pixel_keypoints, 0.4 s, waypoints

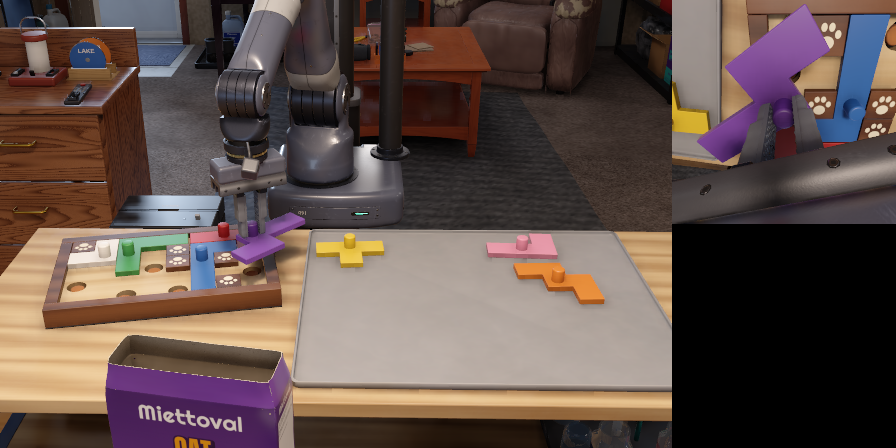R -137 5 1326, 1 89 45, -90 21 -39, 19. Base. Camera 1548, -1 -90 -44

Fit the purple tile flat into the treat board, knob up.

R366407488375507488367514488 B500500500
